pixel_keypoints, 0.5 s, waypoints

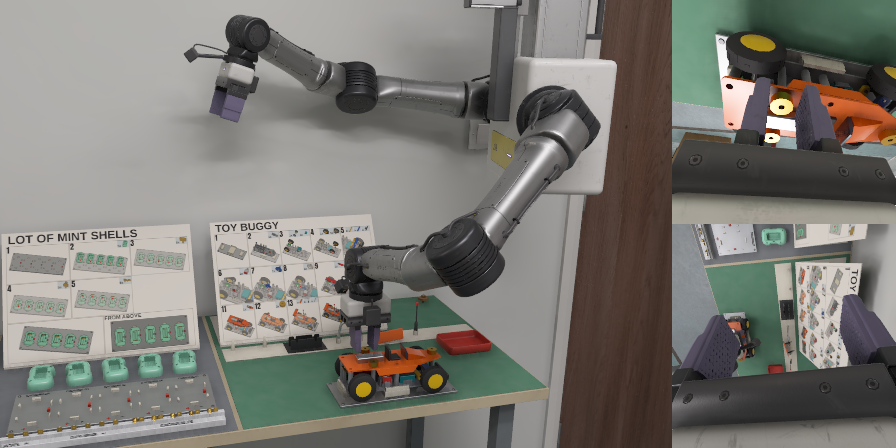R -239 -240 1547, -30 94 13, -37 -24 90, 94. L 59 249 1511, -2 97 25, 95 -6 31, 27. Base. Camera 1496, 2 -97 -25

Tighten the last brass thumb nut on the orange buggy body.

R404251500 L529592498530666507525679488 B500500500
